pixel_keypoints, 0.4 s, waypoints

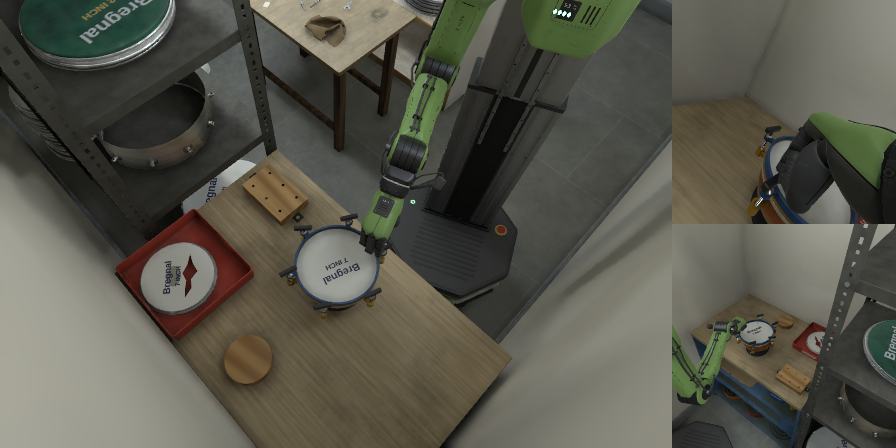R 97 59 1032, -5 68 73, -51 61 -60, 0, tips 21 44 80, 16 53 126, 6 43 75, -10 40 66. Base. Camera 1116, 0 -46 -89

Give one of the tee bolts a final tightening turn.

R547471509542524508538531509t501500500i499497499m500501501r500500500 B500500500
